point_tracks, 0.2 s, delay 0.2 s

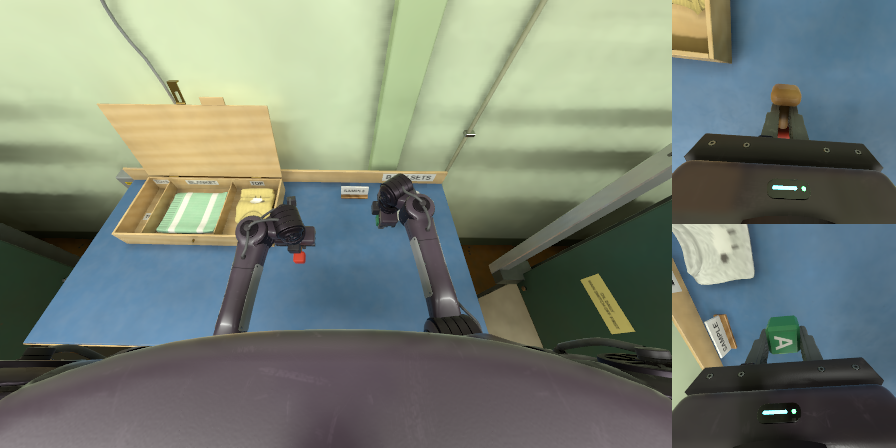R 155 -15 772, 0 35 94, 0 94 -35, 39. L -114 68 719, 0 35 94, 100 0 0, 13. Base. Head 0 57. Camera 785, 0 -54 -84
0: (387.7, 203.6, 0.659)
1: (379.4, 210.6, 0.782)
2: (380.5, 226.7, 0.761)
10: (292.8, 232.9, 0.606)
11: (304.5, 244.4, 0.719)
12: (294.3, 244.3, 0.719)
base: (0.000, 0.000, 0.000)
head: (-0.001, 1.000)

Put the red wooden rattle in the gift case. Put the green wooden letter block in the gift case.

0: (387.6, 203.7, 0.659)
1: (379.3, 211.4, 0.781)
2: (380.4, 225.9, 0.762)
10: (292.5, 232.9, 0.606)
11: (303.7, 244.4, 0.719)
12: (294.9, 244.4, 0.719)
base: (0.023, 0.105, 0.023)
